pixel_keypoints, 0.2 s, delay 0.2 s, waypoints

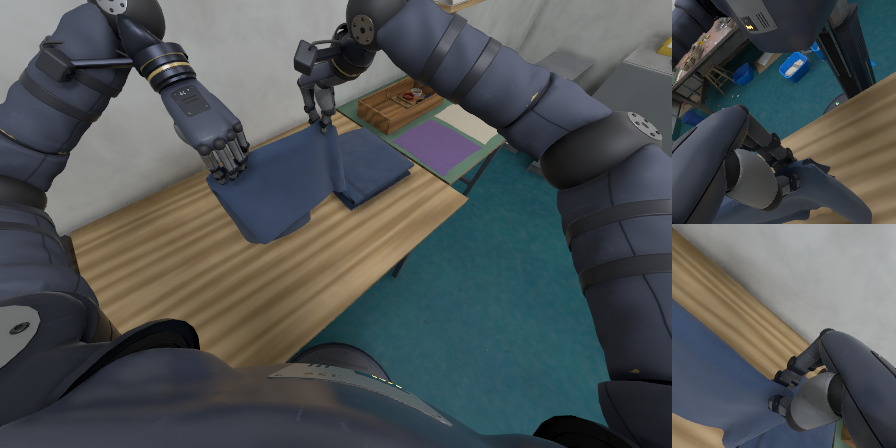R -36 -206 488, -1 55 84, -69 -61 39, 3, tips 15 33 124, 22 51 126, 7 52 127, -13 47 122, -28 49 109. L -194 -82 403, 1 57 82, -69 -59 41, 3, tips 15 -30 124, 21 -48 125, 4 -48 126, -13 -48 122, -28 -49 110. Base. Head 12 56. Camera 601, 0 -56 -83

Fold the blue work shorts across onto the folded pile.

R475205407484324428477318424t505540480i497477488m498485492r500500500l500501500 L331275378374395409379403412t505463482i498521489m501511493r500502500l500499500 B500500500
